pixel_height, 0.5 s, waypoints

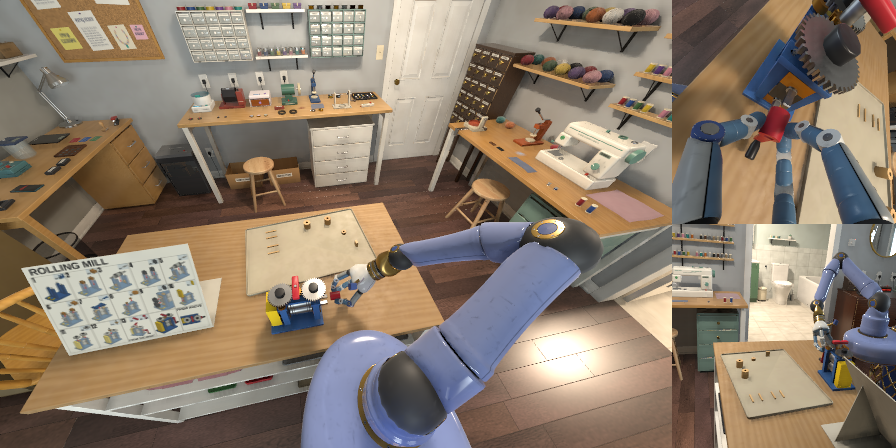R 0 688 359, -74 67 -7, -21 -13 97, 13, tips 0 -31 146, 4 4 144, -6 3 145. Base. Camera 785, 0 72 70, 100 0 0

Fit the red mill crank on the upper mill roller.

R334290097502500500504t500524490i478485480m522483481 B500500500
